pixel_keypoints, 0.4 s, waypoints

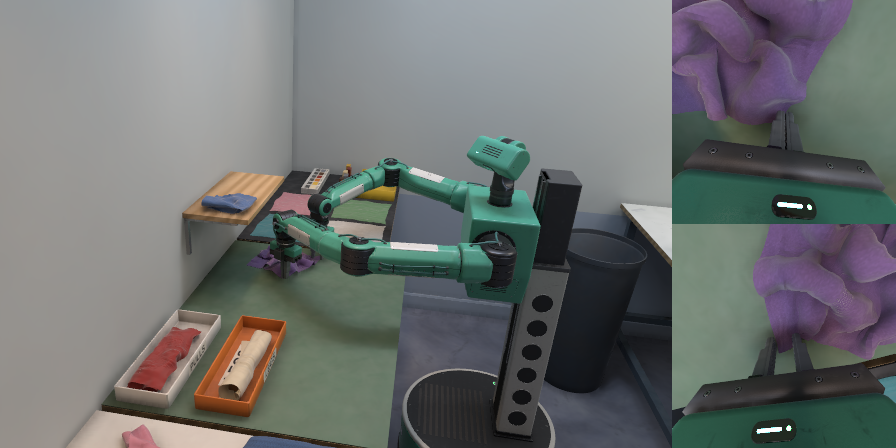R -71 121 2094, -5 92 39, -95 -17 27, 24. L -181 180 1944, -5 91 40, 80 28 -53, 0. Base. Camera 1754, 5 -92 -39

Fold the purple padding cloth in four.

R481503501483547501475545500 L449530500452576499446572502 B500500500
